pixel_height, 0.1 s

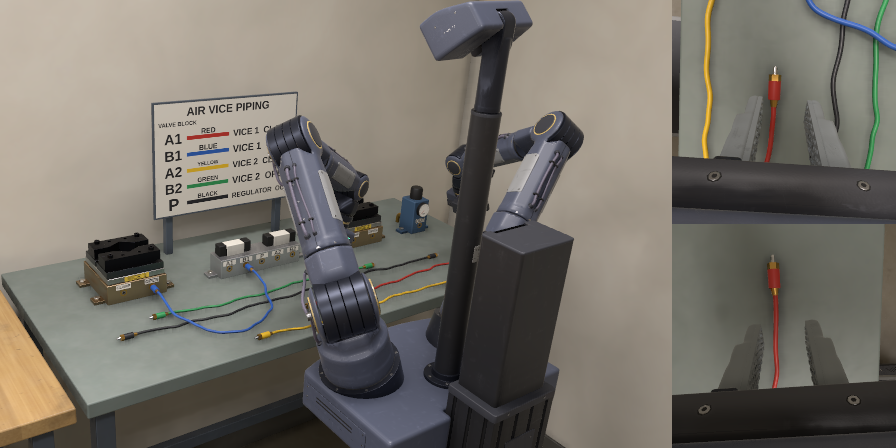R 434 759 1904, 28 94 22, 64 -1 -77, 32. L 12 771 1598, -28 94 -21, -60 0 80, 32. Base. Camera 861, 3 38 93, 100 -7 0

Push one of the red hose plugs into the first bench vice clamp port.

R472229089501502499500 L323270089500498500500 B500500500
